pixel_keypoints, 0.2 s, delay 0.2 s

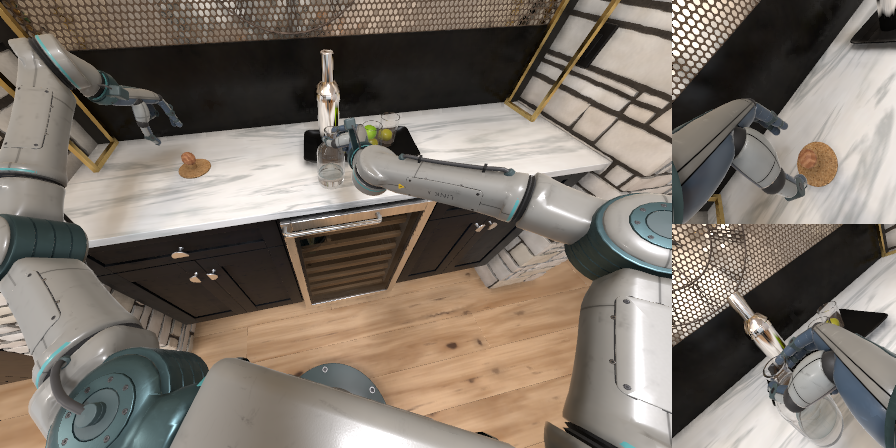R -11 -229 584, -75 -26 60, 61 -63 48, 26, tips 16 27 122, 24 68 122, 6 69 123, -8 29 64, -17 31 57. L -464 -255 613, 1 57 82, -19 81 -56, 70, tips 15 -5 122, 24 -90 123, 7 -90 123, -8 -32 78, -18 -32 70. Camera 478, 0 -62 -79

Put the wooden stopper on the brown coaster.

R534371502488376498501362505t500495500i500505500m500505500r500500501l501500501 L298289500319375496341345504t500500500i500500500m500500500r500500500l500500500
